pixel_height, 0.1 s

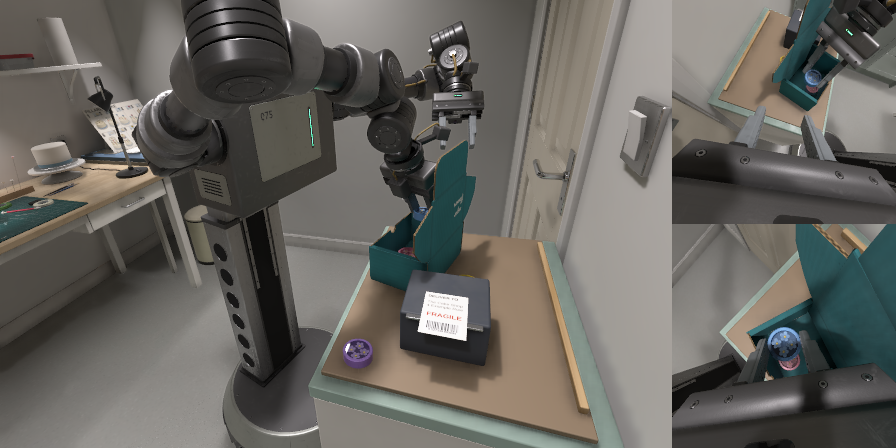R 155 315 653, 35 90 27, 61 0 -79, 43. L 256 222 793, -14 71 -69, -98 0 21, 50. Base. Camera 431, -3 45 89, 100 8 0

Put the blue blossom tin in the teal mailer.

R424213108500500500495 L456142210 B500500500
